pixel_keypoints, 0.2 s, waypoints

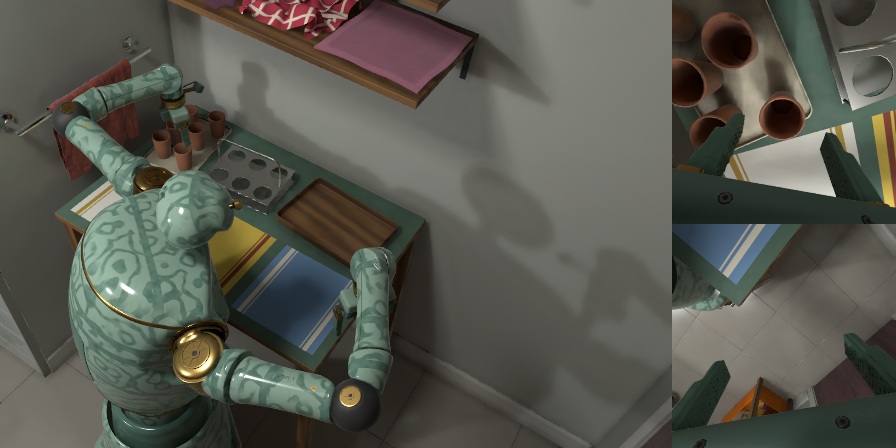R 58 222 1465, -8 65 75, 92 -24 31, 110. L -463 -270 1941, -1 63 78, 47 69 -55, 74. Base. Camera 1455, 8 -66 -75

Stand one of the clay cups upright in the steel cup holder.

R531599500 L339325505351384505341355504 B500500500
